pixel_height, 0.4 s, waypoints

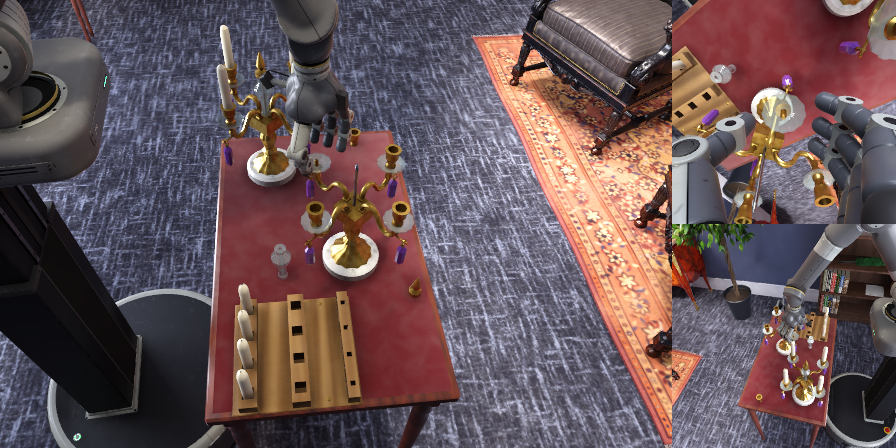R -23 667 720, 4 100 -2, 45 0 89, 65, tips 0 -45 176, 30 42 178, 0 43 178, -30 42 178. Base. Camera 917, 2 78 63, 100 -2 0

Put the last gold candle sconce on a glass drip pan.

R348131254501496501483t500510500i500491500m500490500r500491500 B500500500
